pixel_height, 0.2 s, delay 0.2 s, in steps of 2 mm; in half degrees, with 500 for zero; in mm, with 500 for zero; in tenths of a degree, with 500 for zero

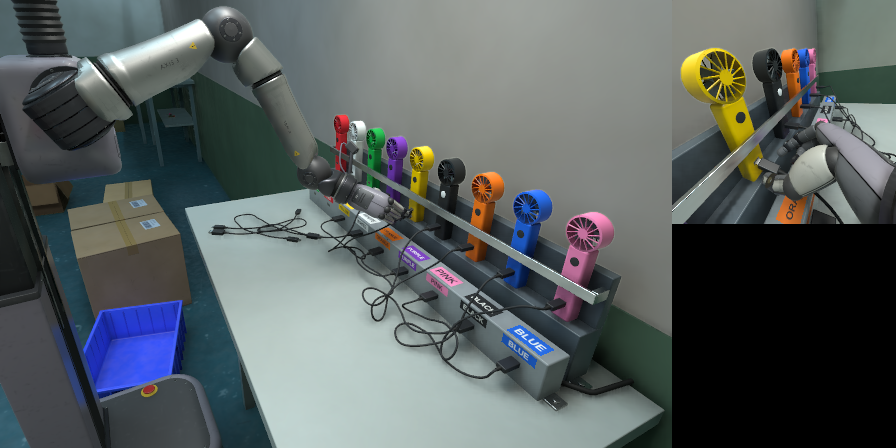R 141 349 796, 73 53 43, 51 0 -86, 16, tips 12 19 104, 13 59 106, 5 36 62, -8 34 55. Base. Camera 1269, 0 43 90, 100 -1 0

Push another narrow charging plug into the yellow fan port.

R400213457500499500500t500500500i500500500m500500500r500500499 B500500500
